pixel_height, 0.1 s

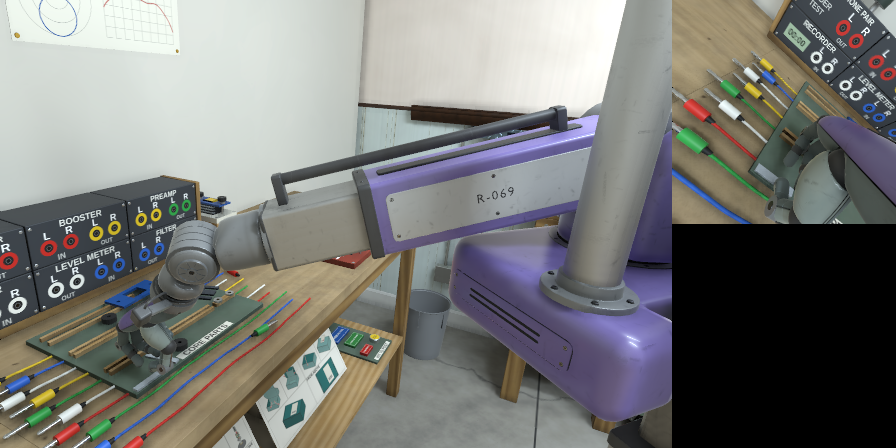R -263 437 555, 8 100 -4, -90 9 43, 2, tips 17 33 104, 18 63 104, 6 36 87, -9 31 79, -18 32 70. Base. Camera 466, 2 32 95, 100 -5 0

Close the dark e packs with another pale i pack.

R149372022500500500501t500500500i499500500m500500500r500500499l501501500 B500500500
